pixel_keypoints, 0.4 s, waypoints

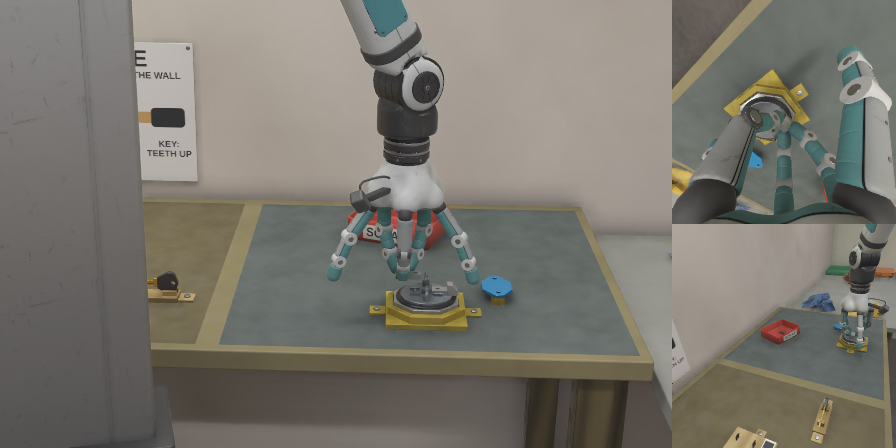R 89 56 1494, -1 94 35, 5 -35 93, 11, tips 0 -14 147, 90 -30 145, 8 11 148, -8 11 146, -90 -29 145. Camera 647, 1 -94 -35

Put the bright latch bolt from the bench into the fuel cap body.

R569451503566581506566572499t500507496i500500500m497492496r501496498l500500500
